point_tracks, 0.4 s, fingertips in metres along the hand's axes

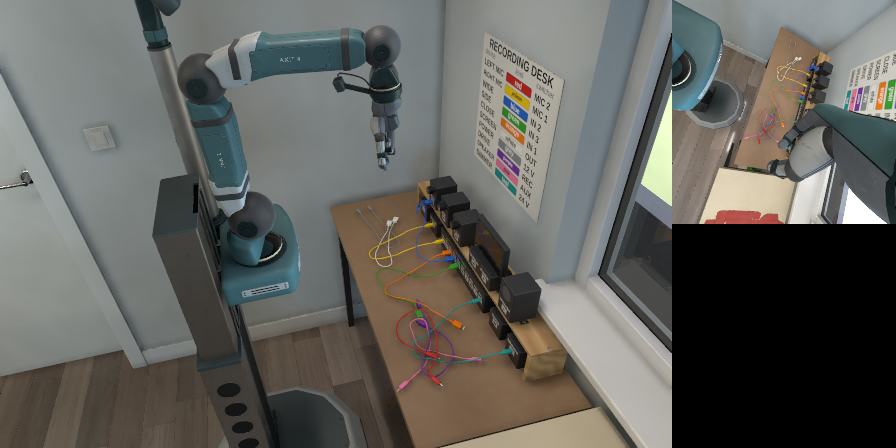R 101 -130 1065, 0 100 2, 27 -2 96, 12, tips 15 28 125, 15 66 126, 6 43 74. Base. Camera 1219, -9 -79 -60
0: (382.5, 104.8, 1.063)
1: (381.3, 160.9, 1.050)
2: (383.9, 162.4, 1.081)
3 thumb: (0.015, 0.028, 0.125)
4 index: (0.015, 0.066, 0.126)
5 middle: (0.006, 0.043, 0.074)
base: (0.000, 0.000, 0.000)

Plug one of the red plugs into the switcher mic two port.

0: (384.0, 105.0, 1.064)
1: (382.6, 161.1, 1.051)
2: (385.1, 162.5, 1.081)
3 thumb: (0.014, 0.028, 0.125)
base: (-0.030, 0.000, -0.001)
